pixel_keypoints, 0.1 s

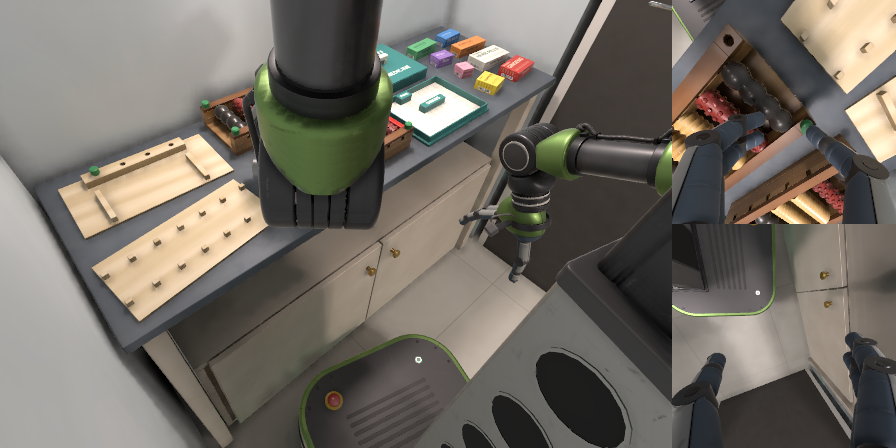R 318 45 807, -16 50 85, -49 -79 37, 126, tips 0 -75 146, 12 74 147, -12 74 147. L -101 -155 750, -7 64 76, -99 -10 -1, 45, tips 0 33 145, 12 -29 147, -12 -29 146. Base. Camera 1350, 5 -65 -76

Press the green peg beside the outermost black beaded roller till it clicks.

R686486501676575500631490501i500500500m500500500 L443297505435379505460383503t500496500i500504500m500504500 B500500500
